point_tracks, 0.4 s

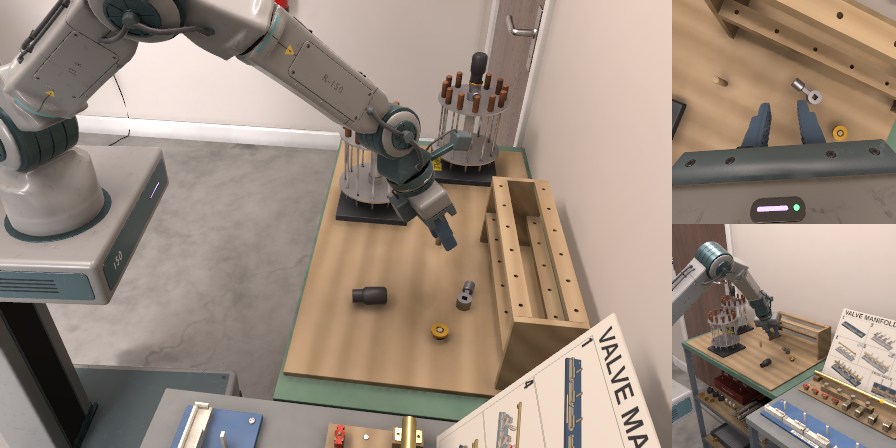R 171 19 909, 45 66 60, 34 49 -80, 30. Camera 691, 0 -79 -61
0: (414.3, 181.7, 0.838)
1: (434.1, 226.9, 0.929)
2: (449.4, 242.7, 0.890)

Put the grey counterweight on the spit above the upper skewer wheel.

0: (429.7, 215.3, 0.819)
1: (439.1, 257.6, 0.916)
2: (462.1, 271.5, 0.881)
